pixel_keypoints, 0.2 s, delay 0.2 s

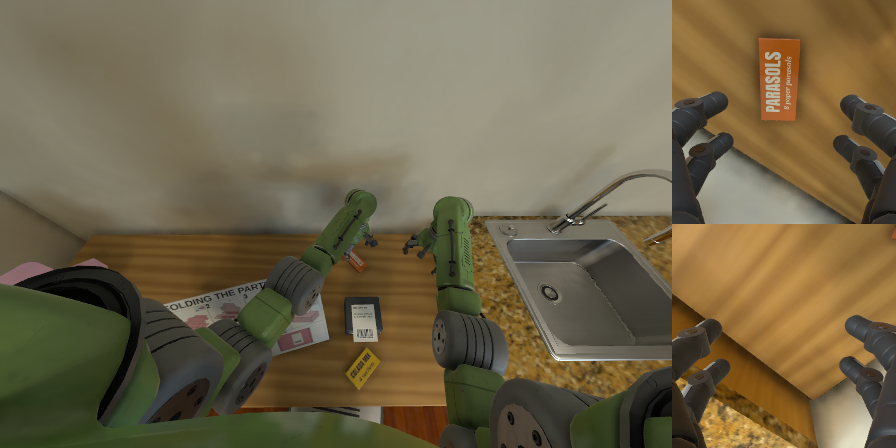R 301 119 778, 0 59 81, -72 -56 41, 94, tips 19 -55 147, 18 55 147, -18 55 146, -18 -55 147. L 70 89 860, -1 59 80, -76 52 -39, 85, tips 19 50 146, 18 -51 146, -18 -51 146, -18 51 146. Base. Camera 859, 0 -59 -81

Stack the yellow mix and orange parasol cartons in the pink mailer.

R599523501603567498571534503t500500500i500500500m500500501r500500500 L521506500507547497529521503t500500500i500500500m500500500r500500500 B500499500
